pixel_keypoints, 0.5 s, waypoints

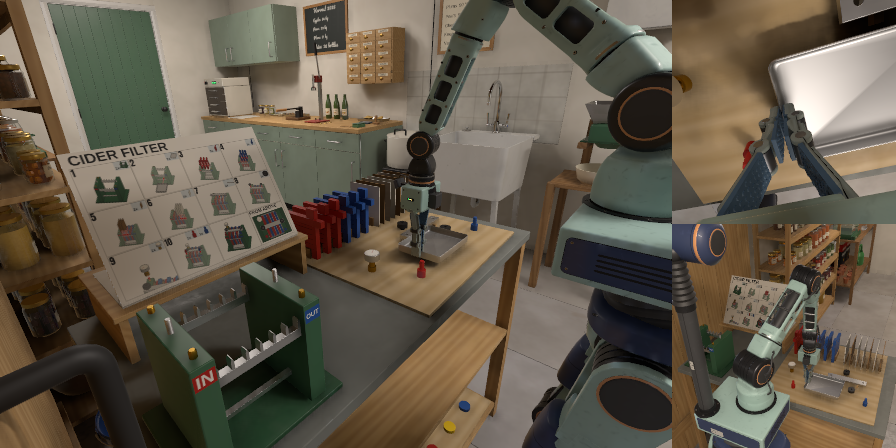R 220 67 972, 3 92 38, 67 -30 68, 2. Base. Camera 486, -4 -92 -38

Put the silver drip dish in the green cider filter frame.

R580451331577527340578524339 B500500500
